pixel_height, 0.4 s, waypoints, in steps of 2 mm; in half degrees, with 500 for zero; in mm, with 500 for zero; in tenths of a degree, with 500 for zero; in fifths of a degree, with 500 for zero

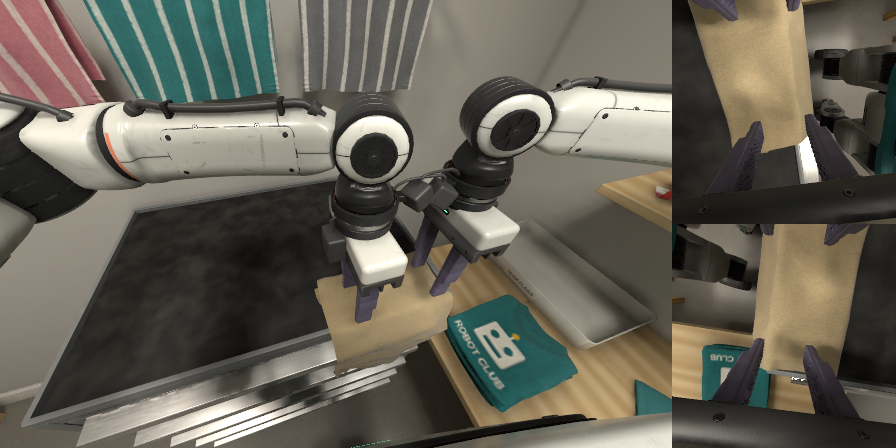R 162 339 214, 1 100 -4, -28 4 96, 49. L 33 342 173, 2 100 -5, 28 -5 -96, 52. Base. Head -8 45. Camera 1373, 0 71 71, 100 0 0

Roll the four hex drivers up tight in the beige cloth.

R407255507501500501503 L346274506501500501500 B500500500 E500499
